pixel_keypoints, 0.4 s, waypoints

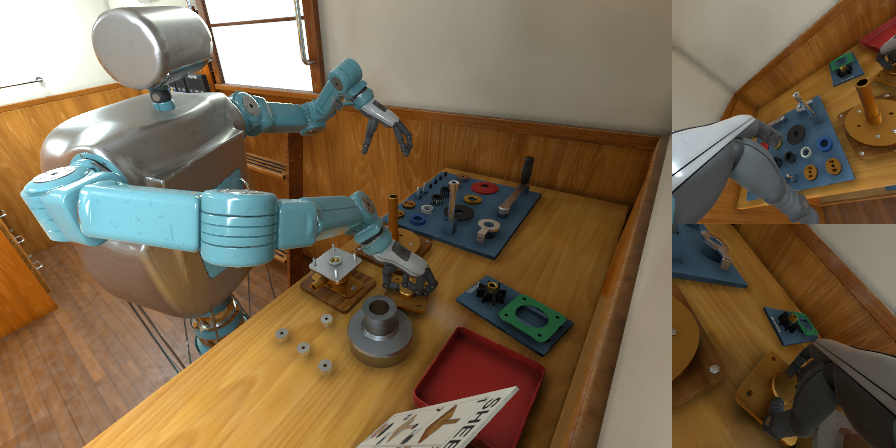R 155 150 744, 9 84 53, 91 14 -38, 21, tips 17 22 107, 17 71 108, 6 44 64. L 137 -204 959, 9 84 54, -94 -9 31, 96, tips 15 12 123, 21 -106 124, 4 -106 125. Base. Camera 1397, -9 -84 -54

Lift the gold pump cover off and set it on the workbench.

R569541509564605501575608509t502523491i504480490m500500500 L547324500 B500500500
